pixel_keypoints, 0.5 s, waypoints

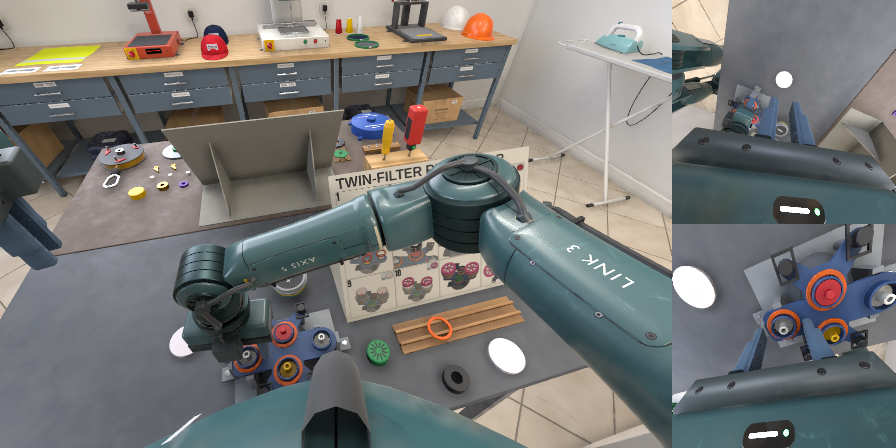R -149 211 480, 0 72 70, 99 -9 10, 52. L -332 29 330, 0 71 70, -42 -64 64, 17. Base. Head 0 45. Camera 570, 0 -71 -70

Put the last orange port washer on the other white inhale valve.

R463598486447649512491669465 L123399499 B500500500
